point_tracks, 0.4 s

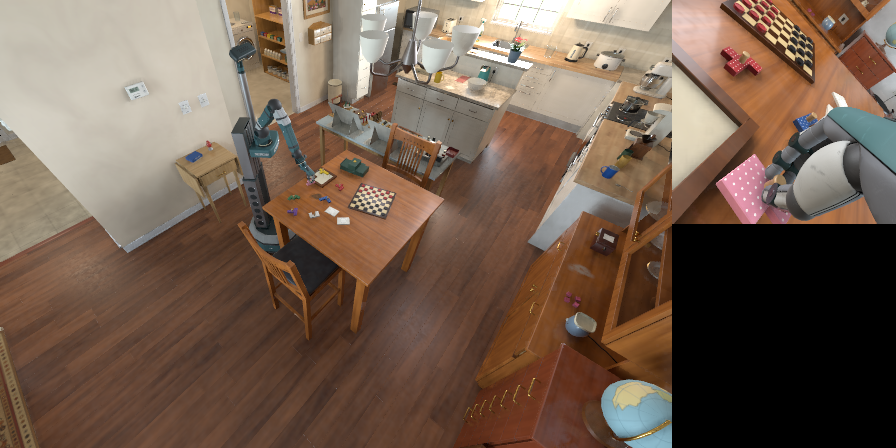R -202 -343 2240, -2 67 74, 79 47 -40, 4, tips 16 37 124, 24 56 125, 6 57 126. Base. Camera 1535, 1 -66 -76
0: (308.8, 167.3, 2.150)
1: (308.4, 179.0, 2.245)
2: (310.7, 180.3, 2.235)
3: (0.016, 0.037, 0.124)
4: (0.024, 0.056, 0.125)
5: (0.006, 0.057, 0.126)
base: (0.000, 0.000, 0.000)

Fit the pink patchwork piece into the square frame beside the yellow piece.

0: (320.0, 162.1, 2.167)
1: (318.9, 174.5, 2.257)
2: (321.1, 175.2, 2.251)
3: (0.016, 0.043, 0.122)
4: (0.023, 0.054, 0.124)
5: (0.006, 0.054, 0.124)
